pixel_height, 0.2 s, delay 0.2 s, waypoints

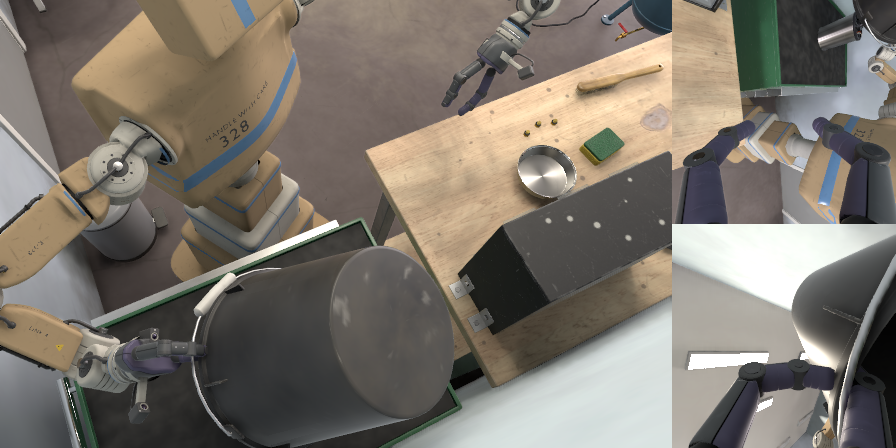R -146 690 115, 72 -69 5, 69 73 5, 0, tips 0 32 105, 0 46 149. L 290 852 627, -53 66 -53, -63 -73 -28, 60, tips 0 39 146, 0 -38 146. Camera 1089, 5 92 39, 100 -5 0

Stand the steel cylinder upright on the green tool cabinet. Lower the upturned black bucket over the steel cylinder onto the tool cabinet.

R194344398500500498500t500504491i500470497 L455104236500500500501t500500500i500499500
